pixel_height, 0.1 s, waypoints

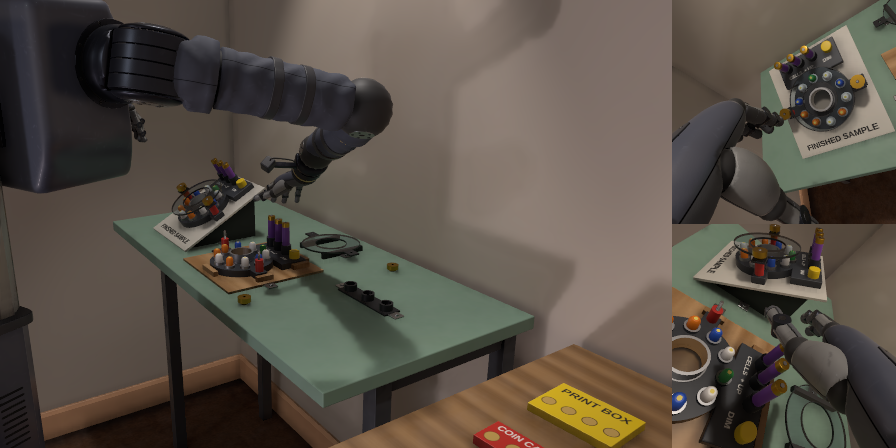R -115 409 1409, -8 99 14, -47 -16 87, 33, tips 68 92 82, 23 139 101, 4 139 114, -18 124 114, -38 95 103. L -518 253 1527, 0 100 0, -66 1 -75, 96, tips 15 12 123, 21 -106 124, 4 -106 125, -13 -107 122, -28 -104 102. Base. Camera 526, 0 29 96, 100 -1 0

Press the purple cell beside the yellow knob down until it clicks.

R284216117499500499493t489513491i503503497m501509493r500519486l497526484 L120139274 B500500500
